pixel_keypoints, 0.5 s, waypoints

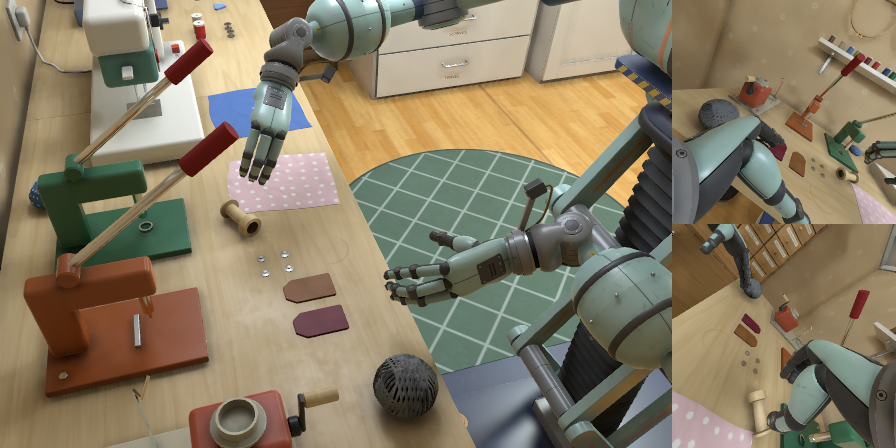R -126 -96 1037, -34 81 48, 3 52 -85, 52, tips 15 13 124, 21 80 126, 4 80 125, -12 81 122. L 117 50 914, -70 -7 71, 63 -52 57, 96, tips 15 13 123, 21 -102 125, 4 -106 125, -12 -107 121. Camera 733, 0 -75 -67

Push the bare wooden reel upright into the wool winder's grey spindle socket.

R402321521426418503394435508t500499500i500500500m500500500 L647563500t500500500i501496499m500500500r499500500
